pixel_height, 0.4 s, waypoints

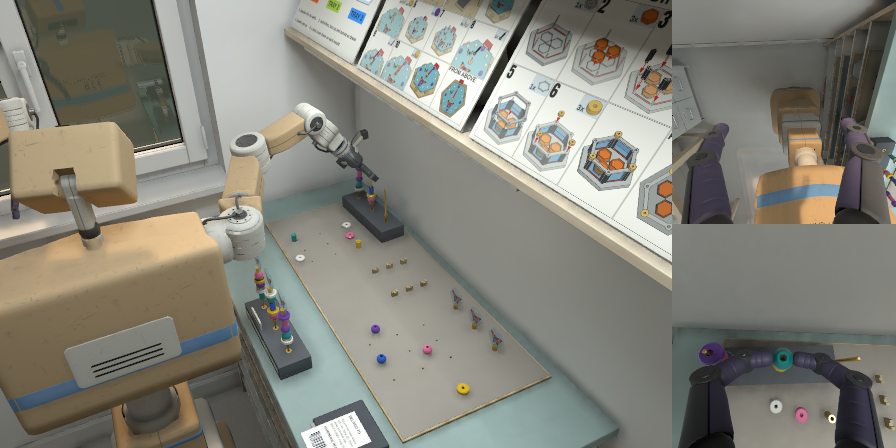R 70 827 1490, 59 76 27, 41 0 -91, 18, tips 0 -19 130, 0 16 131. L -734 681 1149, 0 100 0, 91 0 42, 126, tips 0 75 146, 0 -74 147. Base. Camera 1001, -3 56 83, 100 5 0

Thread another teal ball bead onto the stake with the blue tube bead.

R372184142500500500486t500503499i500497499 L048205320 B500500500
